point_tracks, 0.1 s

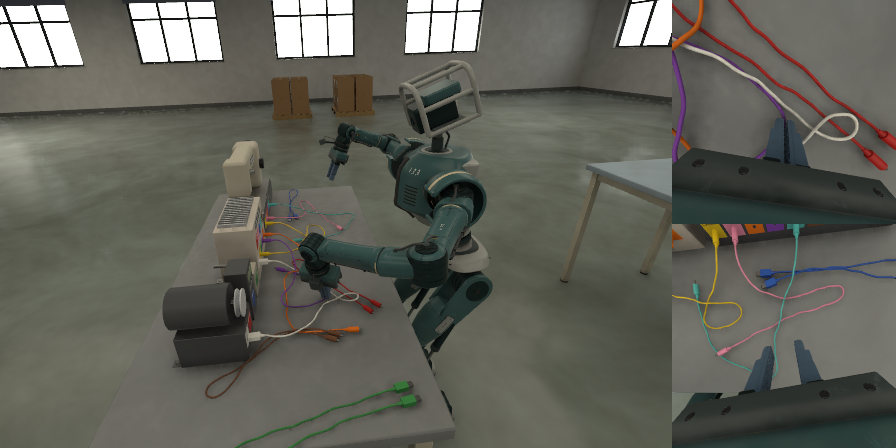R -24 -212 1550, -33 89 32, -28 -42 87, 29. L -31 211 1054, 14 72 68, 93 14 -34, 3. Base. Camera 672, -3 -89 -45
0: (338.7, 149.6, 1.511)
1: (331.1, 177.0, 1.529)
2: (328.2, 173.7, 1.572)
10: (318.0, 267.6, 0.973)
11: (328.3, 293.7, 1.050)
12: (321.2, 292.1, 1.058)
base: (0.000, 0.000, 0.000)

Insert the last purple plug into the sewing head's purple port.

0: (338.7, 149.6, 1.511)
1: (331.1, 177.1, 1.529)
2: (328.2, 173.7, 1.571)
10: (317.9, 268.2, 0.974)
11: (328.1, 294.1, 1.051)
12: (321.4, 292.6, 1.059)
